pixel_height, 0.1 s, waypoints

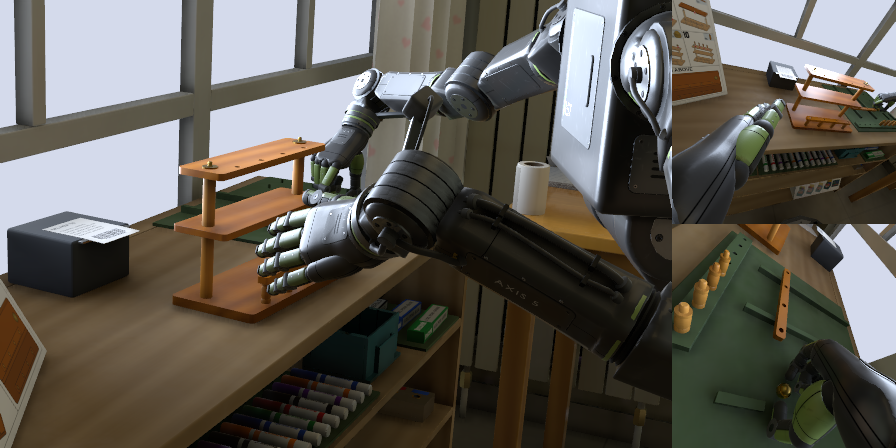R 35 467 1890, 0 100 -1, -63 0 -78, 16, tips 17 25 107, 17 68 108, 6 44 74, -10 40 66, -22 39 59. L 50 311 1045, 35 57 74, 92 -7 -38, 30, tips 56 -104 74, 27 -144 97, 4 -154 102, -18 -145 98, -40 -123 85. Base. Camera 469, 2 26 97, 100 -6 0

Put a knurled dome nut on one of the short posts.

R339205000500500500493t501505500i501495500m500500499r500500500l500500499 L367256159500501501499t501501501i500500500r500500500l500500499 B500500500
